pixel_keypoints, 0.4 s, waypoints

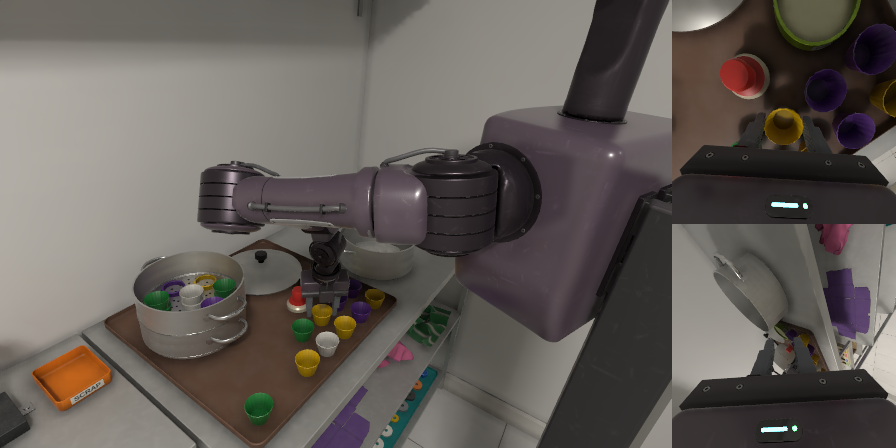R 375 68 1079, -86 34 39, 24 93 -26, 28. L -36 217 983, -9 80 59, 99 -2 17, 52. Base. Camera 676, 6 -89 -45

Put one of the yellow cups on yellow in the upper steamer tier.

R679514500 L488568493497619493472620494 B500500500
